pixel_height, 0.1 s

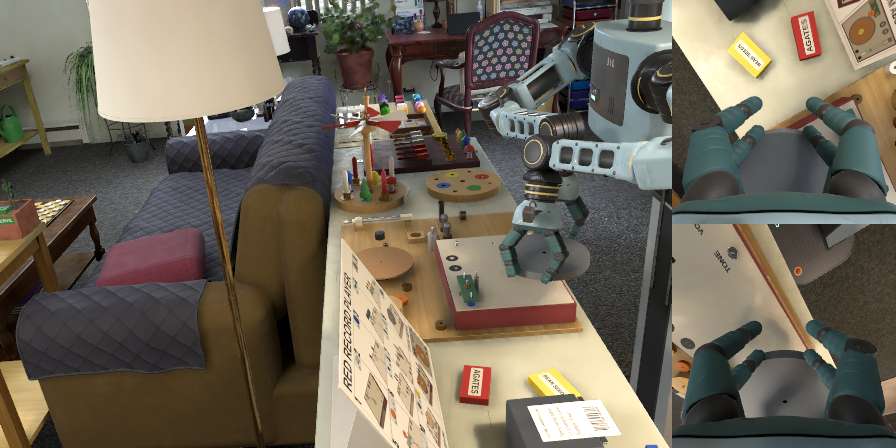R 409 611 1200, 1 100 1, 86 0 -51, 45, tips 18 -30 131, 19 31 131, -19 31 131, -19 -31 131. L 306 602 1026, -18 94 -30, -86 0 51, 45, tips 19 31 131, 19 -30 131, -19 -31 131, -19 31 131. Base. Camera 772, -4 42 91, 100 10 0

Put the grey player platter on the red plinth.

R554230162499501500499t500500500i500500500m500495499r500500500 L530270169501501499499t500500499i500500500m500502499r500494499 B500500500
